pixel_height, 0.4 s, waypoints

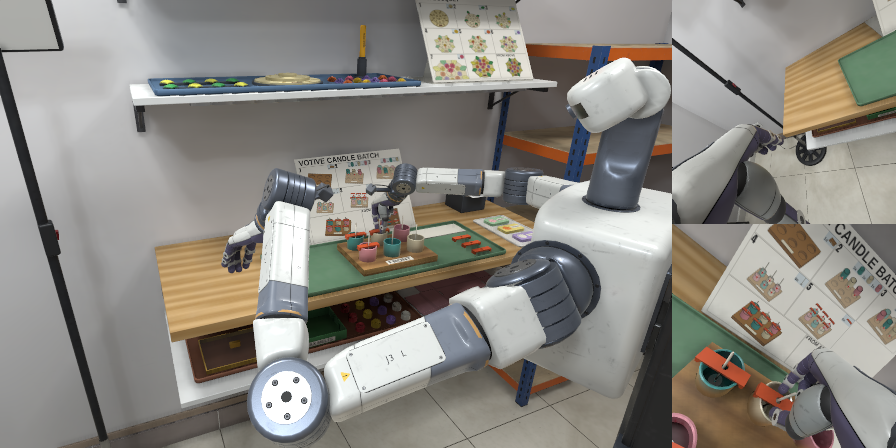R 152 595 1373, -1 100 0, -39 0 92, 9, tips 15 29 125, 15 64 126, 7 44 66, -10 41 59, -22 40 54. L -138 439 780, 0 100 0, 73 0 -68, 96, tips 15 12 123, 21 -106 124, 4 -106 125, -12 -107 122, -28 -104 102. Base. Camera 675, 1 39 92, 100 -2 0

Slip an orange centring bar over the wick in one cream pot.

R379225087500500500505t500496500i500503500m500500500r500500500l500500500 L261273236 B500500500
